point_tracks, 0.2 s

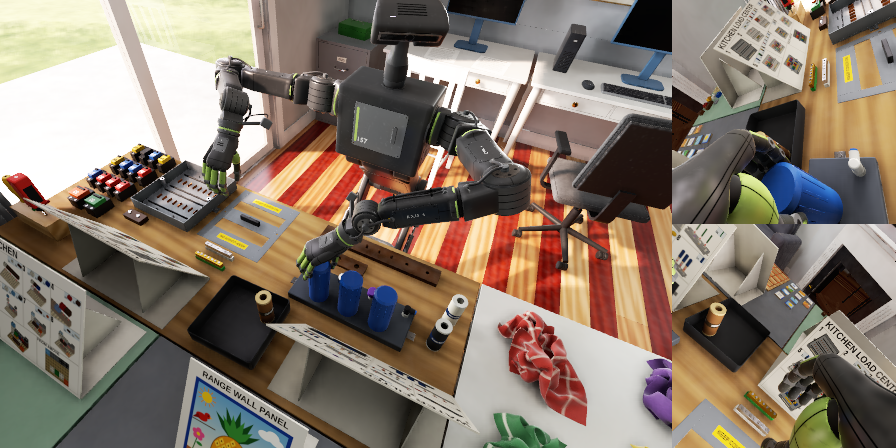R -300 -113 952, -6 68 73, -33 67 -66, 52, tips 15 14 124, 21 81 126, 4 81 125, -12 81 122, -28 83 109. L -43 113 901, -5 69 72, 99 -4 10, 51, tips 16 -15 124, 22 -80 125, 4 -81 125, -12 -74 122, -28 -88 110. Base. Camera 891, 5 -69 -72
0: (221.7, 147.5, 0.865)
1: (236.2, 176.0, 0.976)
2: (222.5, 191.1, 0.928)
3: (0.015, 0.014, 0.124)
4: (0.021, 0.081, 0.126)
5: (0.004, 0.081, 0.125)
6: (-0.012, 0.081, 0.122)
7: (-0.028, 0.083, 0.109)
10: (319.4, 235.6, 0.815)
11: (331.9, 264.4, 0.905)
12: (305.7, 265.9, 0.898)
13: (0.016, -0.015, 0.124)
14: (0.022, -0.080, 0.125)
15: (0.004, -0.081, 0.125)
16: (-0.012, -0.074, 0.122)
17: (-0.028, -0.088, 0.110)
base: (0.000, 0.000, 0.000)

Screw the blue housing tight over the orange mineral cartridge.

0: (221.9, 147.6, 0.864)
1: (236.3, 176.0, 0.975)
2: (222.6, 191.2, 0.927)
7: (-0.027, 0.082, 0.109)
10: (320.2, 236.0, 0.814)
11: (329.4, 267.3, 0.898)
12: (309.0, 264.0, 0.902)
13: (0.017, -0.053, 0.113)
14: (0.021, -0.057, 0.121)
15: (0.005, -0.068, 0.122)
16: (-0.013, -0.069, 0.121)
17: (-0.028, -0.089, 0.110)
